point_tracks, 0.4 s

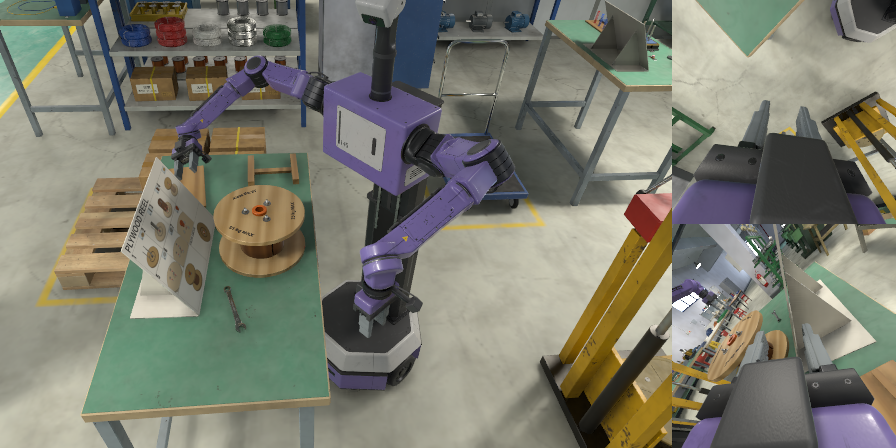R -500 -174 1619, 15 76 -64, -88 39 26, 50. L 85 230 1118, -3 75 66, 70 -45 55, 40. Base. Camera 1981, 3 -75 -66
0: (186.4, 147.0, 1.695)
1: (193.2, 166.2, 1.609)
2: (176.3, 175.1, 1.628)
10: (376.4, 288.6, 1.039)
11: (380.4, 316.0, 1.134)
12: (363.2, 330.8, 1.101)
base: (0.000, 0.000, 0.000)

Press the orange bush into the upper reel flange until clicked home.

0: (196.4, 131.2, 1.693)
1: (203.7, 149.5, 1.607)
2: (186.7, 158.7, 1.625)
10: (376.6, 288.4, 1.039)
11: (380.6, 315.9, 1.134)
12: (363.3, 330.7, 1.101)
